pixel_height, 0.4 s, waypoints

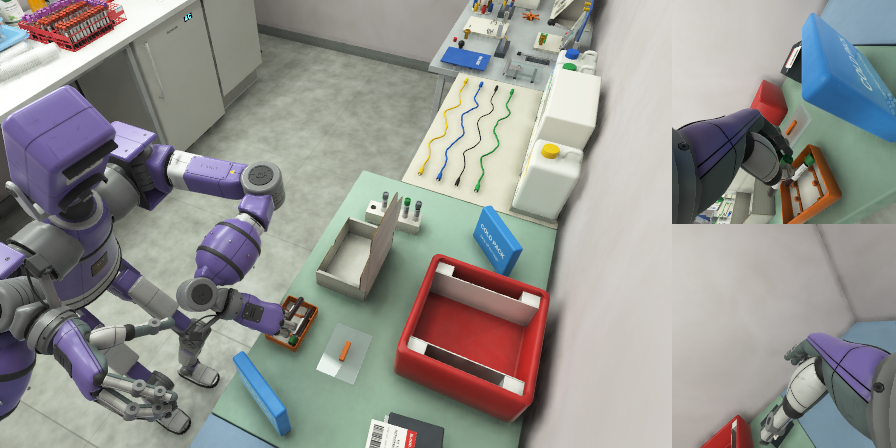R -227 568 250, 90 39 22, 27 -8 -96, 96, tips 15 -12 123, 21 106 124, 4 106 125, -13 107 122. L -123 917 483, 33 87 36, -90 18 40, 11, tips 15 -34 124, 23 -60 125, 6 -60 125, -10 -43 56. Base. Camera 993, 0 76 65, 100 0 0

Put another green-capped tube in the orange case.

R166358425 L282330050500500500489t501485495i499508498m500508497r500500500 B500500500
